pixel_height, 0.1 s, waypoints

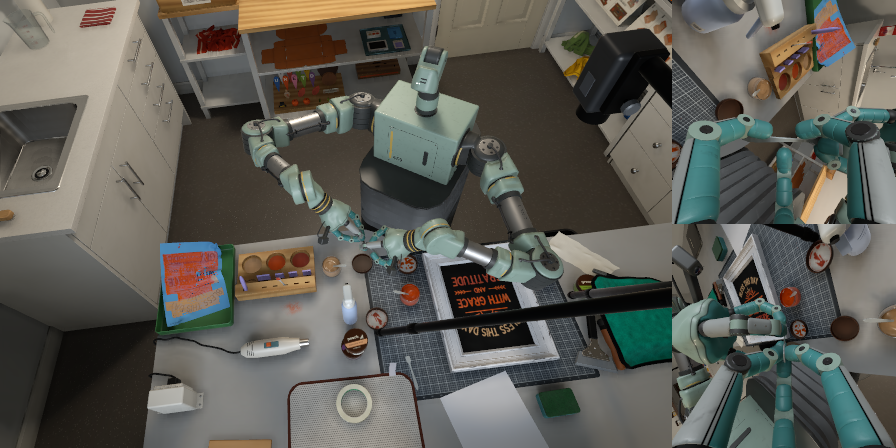R 2 1011 594, 61 77 -20, -48 56 68, 0, tips 0 -7 146, 7 4 146, -7 4 146. L 28 1051 575, -73 64 23, -68 -66 -30, 29, tips 0 22 133, 20 -11 133, -20 -11 133. Base. Camera 1280, -6 84 53, 100 7 0

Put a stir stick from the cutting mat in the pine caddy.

R356234274500500501500t500508495i489494493m511494493 L377248245500501499511t500508500i507496500m494496500 B500500500
